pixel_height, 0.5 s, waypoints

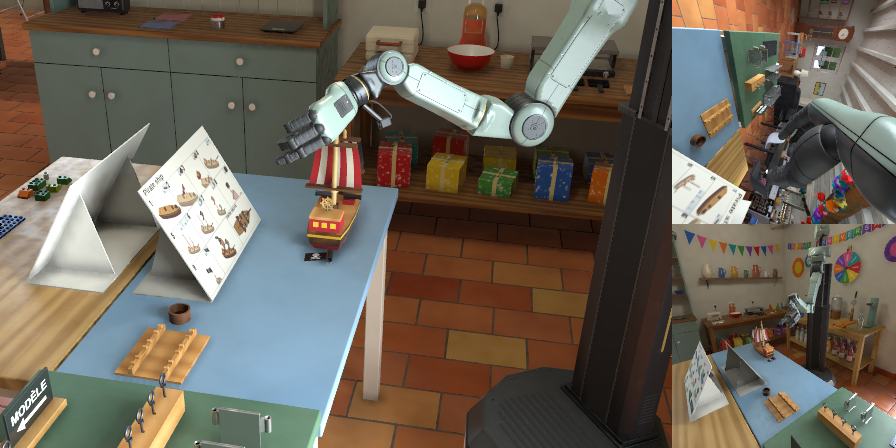R -92 573 1469, -85 51 12, -13 0 -99, 42, tips 19 20 151, 29 96 153, 6 66 138, -13 48 80. Base. Camera 963, 1 45 89, 100 -1 0

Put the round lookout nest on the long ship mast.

R286145391500500500540t500467497i491530496m501485453r500500500 B500500500
